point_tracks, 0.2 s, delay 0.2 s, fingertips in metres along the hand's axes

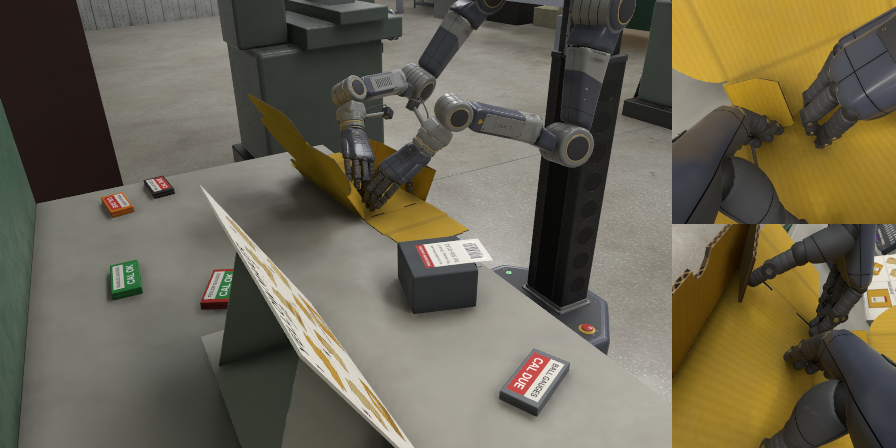R 54 -91 1397, -14 92 37, 32 39 -86, 96, tips 13 -10 124, 20 102 125, 4 100 125, -12 102 122, -28 99 105. L 121 -70 1318, -11 71 70, 87 -27 41, 96, tips 14 11 123, 21 -105 124, 4 -106 125, -13 -107 122, -28 -105 102. Base. Camera 1380, -6 -89 -46
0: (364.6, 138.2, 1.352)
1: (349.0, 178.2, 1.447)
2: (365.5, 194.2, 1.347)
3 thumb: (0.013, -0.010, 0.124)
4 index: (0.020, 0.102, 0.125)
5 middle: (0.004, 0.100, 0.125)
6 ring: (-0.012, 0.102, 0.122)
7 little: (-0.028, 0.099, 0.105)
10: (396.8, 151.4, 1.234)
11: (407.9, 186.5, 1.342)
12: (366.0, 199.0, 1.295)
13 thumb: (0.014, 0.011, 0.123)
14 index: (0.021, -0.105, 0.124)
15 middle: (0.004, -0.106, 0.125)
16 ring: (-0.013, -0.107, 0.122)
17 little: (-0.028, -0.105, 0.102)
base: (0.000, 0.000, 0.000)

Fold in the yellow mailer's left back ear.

0: (364.4, 144.6, 1.362)
1: (350.3, 184.9, 1.450)
2: (364.8, 199.2, 1.364)
3 thumb: (0.015, -0.001, 0.126)
4 index: (0.021, 0.098, 0.126)
7 little: (-0.028, 0.101, 0.104)
10: (395.4, 151.6, 1.237)
11: (406.5, 186.5, 1.345)
12: (364.7, 199.1, 1.298)
13 thumb: (0.016, 0.012, 0.123)
14 index: (0.023, -0.106, 0.124)
16 ring: (-0.013, -0.106, 0.122)
